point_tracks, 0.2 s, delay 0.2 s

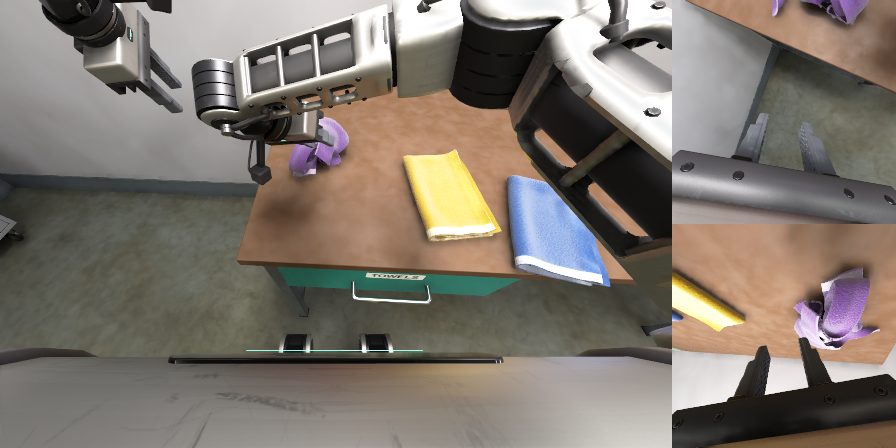R -34 -167 449, 48 -8 88, -88 -11 47, 36. L -292 -233 400, 2 13 99, 13 98 -13, 38. Base. Head 0 58. Camera 1229, 0 -53 -85
0: (275.6, 120.6, 0.344)
1: (330.2, 138.9, 0.436)
2: (306.6, 140.6, 0.463)
10: (100.1, 25.6, 0.281)
11: (172.0, 107.7, 0.396)
12: (170.8, 78.2, 0.404)
base: (0.000, 0.000, 0.000)
head: (-0.001, 1.011)

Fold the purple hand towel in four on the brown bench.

0: (280.0, 138.0, 0.371)
1: (330.6, 151.8, 0.463)
2: (308.2, 152.8, 0.489)
10: (120.1, 54.3, 0.307)
11: (182.1, 123.5, 0.423)
12: (180.8, 95.4, 0.430)
head: (-0.002, 1.010)
